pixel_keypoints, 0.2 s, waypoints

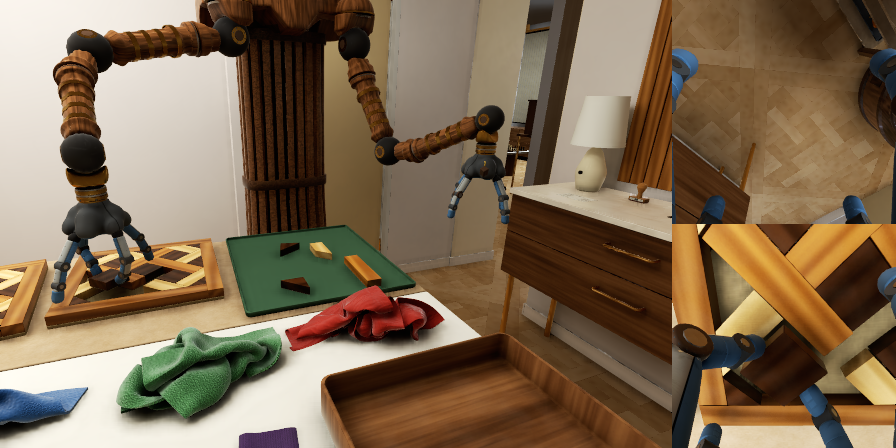R -536 117 899, -1 95 32, 92 13 -37, 54, tips 0 -37 178, 116 0 176, 0 36 178, -115 0 177. L 461 -48 1243, -1 95 32, -90 13 -41, 195, tips 0 110 179, 110 0 179, 0 -110 179, -110 0 179. Base. Camera 466, 1 -95 -32

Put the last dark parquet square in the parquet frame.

R263505502264574499282580505t500511496i500500500m500484493r499500500 L645422500614482500664471500 B500500500
